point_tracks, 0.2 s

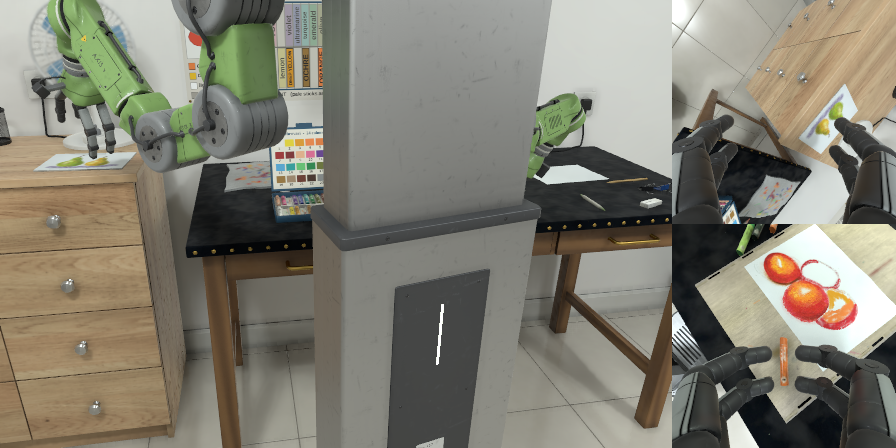R 408 -67 1358, -44 72 53, 44 -35 83, 22, tips 18 -19 131, 18 19 130, -18 19 130, -18 -19 130. L -522 -192 1123, -26 68 68, -68 -63 37, 112, tips 18 64 147, 18 -64 147, -18 -64 147, -18 64 147. Base. Camera 506, 0 -92 -39
0: (526.7, 158.7, 1.294)
1: (495.3, 198.8, 1.341)
2: (498.5, 193.8, 1.375)
3: (0.018, -0.019, 0.131)
4: (0.018, 0.019, 0.130)
5: (-0.018, 0.019, 0.130)
6: (-0.018, -0.019, 0.130)
10: (80.9, 81.2, 1.041)
11: (68.5, 113.3, 1.148)
12: (101.0, 149.2, 1.099)
13: (0.018, 0.064, 0.147)
14: (0.018, -0.064, 0.147)
15: (-0.018, -0.064, 0.147)
16: (-0.018, 0.064, 0.147)
base: (0.000, 0.000, 0.000)

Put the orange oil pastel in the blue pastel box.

0: (524.6, 166.2, 1.302)
1: (492.6, 205.2, 1.349)
2: (495.9, 200.0, 1.384)
3: (0.018, -0.019, 0.130)
5: (-0.018, 0.018, 0.130)
6: (-0.018, -0.018, 0.130)
10: (80.8, 81.1, 1.041)
11: (68.5, 113.3, 1.147)
12: (100.9, 149.2, 1.099)
